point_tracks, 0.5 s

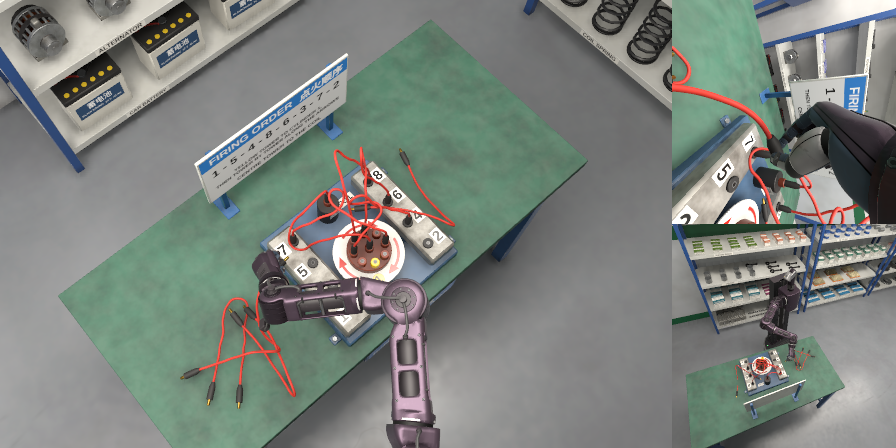R -132 96 1645, 38 -10 92, -74 -63 24, 2, tips 13 29 103, 13 50 104, 6 38 52, -9 36 47, -18 35 43. Base. Camera 1744, 1 -38 -93
0: (251.6, 273.4, 1.535)
1: (280.6, 268.1, 1.642)
2: (273.8, 261.9, 1.647)
3: (0.013, 0.029, 0.103)
4: (0.013, 0.050, 0.104)
5: (0.006, 0.038, 0.052)
6: (-0.009, 0.036, 0.047)
7: (-0.018, 0.035, 0.043)
base: (0.000, 0.000, 0.000)

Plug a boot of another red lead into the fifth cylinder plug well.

0: (289.1, 248.2, 1.547)
1: (301.9, 265.7, 1.656)
2: (298.3, 258.2, 1.663)
3: (0.016, 0.054, 0.091)
4: (0.018, 0.026, 0.092)
7: (-0.018, 0.034, 0.043)
